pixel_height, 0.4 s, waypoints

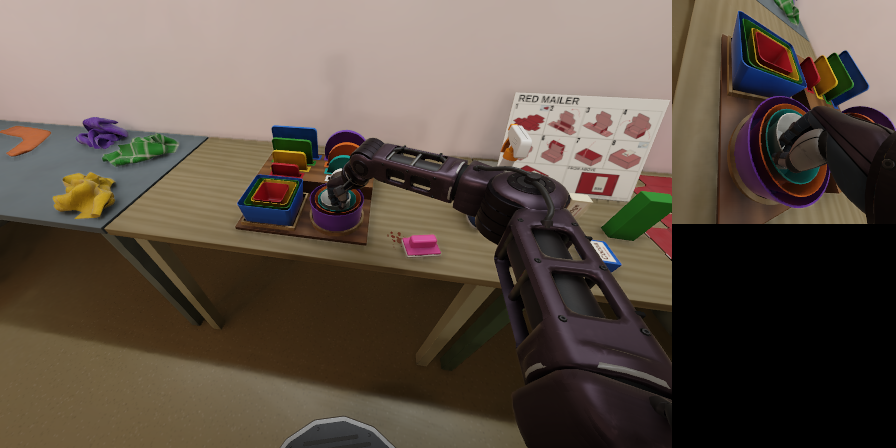R 8 437 501, 6 100 -3, -62 7 78, 3, tips 13 32 105, 16 49 106, 4 46 104, -10 44 103, -23 48 92. Base. Head -6 45. Camera 516, 0 71 71, 100 0 0

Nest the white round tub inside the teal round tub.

R338206079499500500504t499501500i500505500m500506500r499508501l498508501 B500500500
